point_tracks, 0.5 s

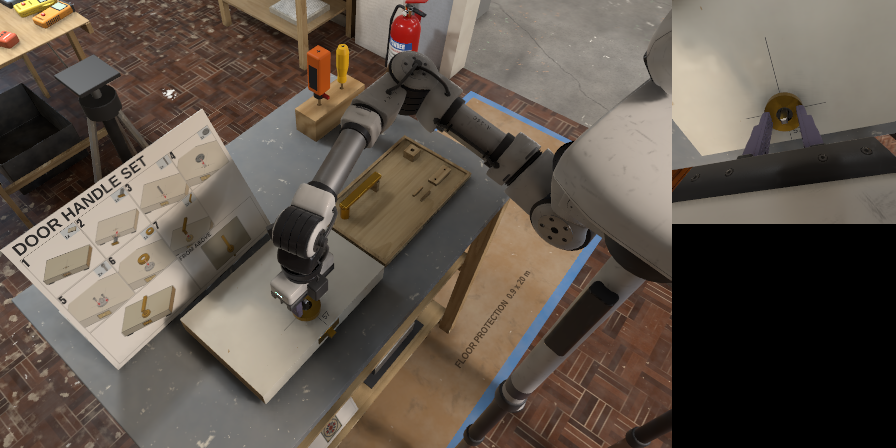R -57 144 942, -1 59 81, 65 -61 45, 35. Base. Camera 926, 0 -59 -81
0: (301.2, 267.1, 0.845)
1: (294.2, 311.0, 0.929)
2: (314.2, 291.0, 0.954)
base: (0.000, 0.000, 0.000)

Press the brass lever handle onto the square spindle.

0: (314.0, 223.8, 0.860)
1: (310.9, 274.3, 0.940)
2: (320.2, 249.4, 0.973)
